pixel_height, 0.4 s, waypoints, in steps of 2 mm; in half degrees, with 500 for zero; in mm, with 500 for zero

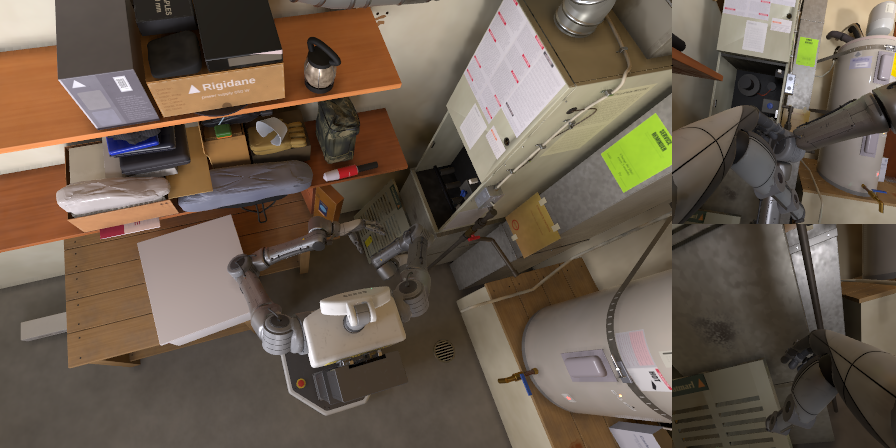R 539 1974 687, 4 59 80, 100 -7 0, 80, tips 11 2 134, 25 99 136, 6 99 135, -12 100 131. L 286 1505 536, 75 50 -44, -66 49 -57, 104, tips 9 10 133, 25 -112 135, 6 -113 135, -11 -113 131. Camera 2460, 8 92 37, 100 -9 0

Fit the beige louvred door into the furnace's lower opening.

R400245238500500500501t500500500i500500500m500500500r500500500 L370241473501500501500t500500500m500500500
